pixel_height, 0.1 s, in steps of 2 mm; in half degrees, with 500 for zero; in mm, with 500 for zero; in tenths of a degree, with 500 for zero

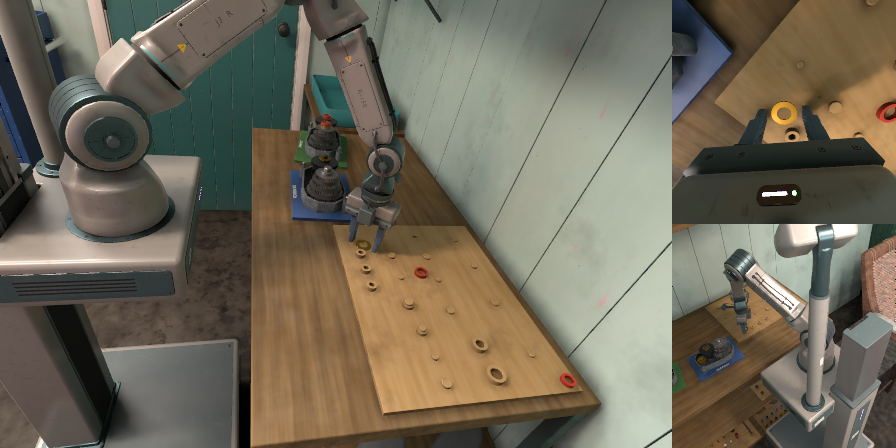R 147 539 673, -1 100 0, 88 1 -47, 51. Base. Camera 1341, 9 59 80, 99 -15 0

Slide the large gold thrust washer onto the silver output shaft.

R363241401500500500501 B500500500
